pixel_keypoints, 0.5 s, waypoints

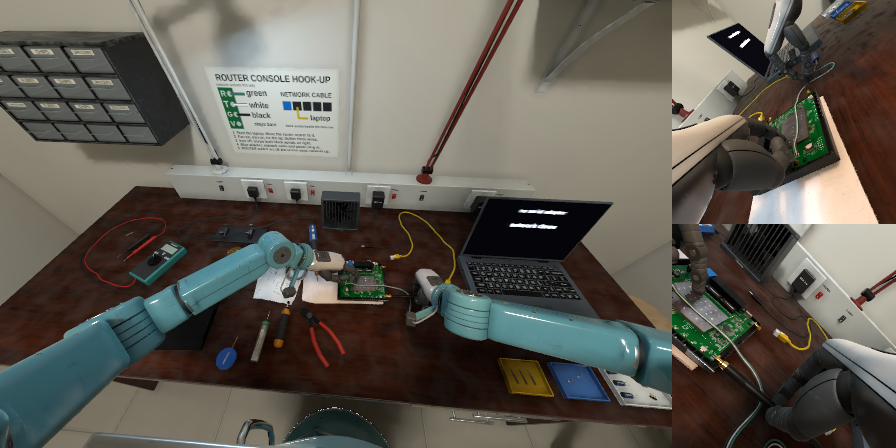R 219 194 605, 1 63 78, 5 -78 63, 0, tips 16 39 124, 17 55 125, 6 44 71. L -2 159 644, 14 65 75, -94 32 -10, 0, tips 33 -78 95, 29 -110 121, 5 -40 64. Base. Head 3 47. Camera 1343, 0 -69 -73

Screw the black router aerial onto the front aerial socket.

R582539656580606499578601511t502522491i503478490m501500496 L491548503495583502501580502t501500500i499503501m500500500 B500500500 E499500
